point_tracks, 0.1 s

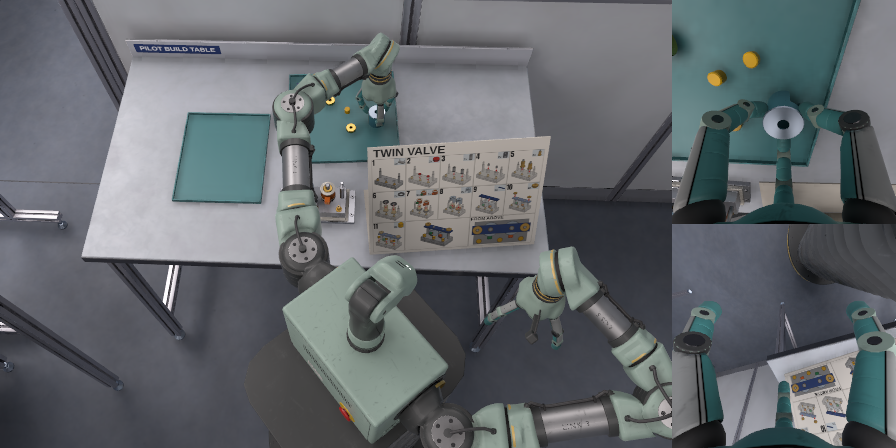R 404 191 1297, 2 46 89, -62 -69 37, 142, tips 0 -82 147, 71 41 147, -71 41 147. L 115 -311 1717, 2 46 89, 81 -52 25, 40, tips 0 27 146, 25 -15 146, -24 -14 146. Base. Camera 1436, -2 -45 -89
0: (542.3, 293.6, 1.190)
1: (555.0, 343.2, 1.267)
2: (498.7, 285.6, 1.326)
3: (0.000, -0.082, 0.147)
4: (0.071, 0.041, 0.147)
5: (-0.071, 0.041, 0.147)
10: (378.1, 83.3, 1.611)
11: (384.7, 106.6, 1.725)
12: (367.6, 116.8, 1.710)
13: (0.000, 0.027, 0.146)
14: (0.025, -0.015, 0.146)
15: (-0.024, -0.014, 0.146)
base: (0.000, 0.000, 0.000)

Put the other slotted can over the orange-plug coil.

0: (542.3, 293.8, 1.190)
1: (555.0, 343.3, 1.267)
2: (498.7, 285.7, 1.326)
10: (378.0, 81.3, 1.603)
11: (382.6, 106.1, 1.716)
12: (369.6, 113.8, 1.704)
13: (0.000, 0.014, 0.141)
14: (0.008, -0.004, 0.139)
15: (-0.008, -0.005, 0.138)
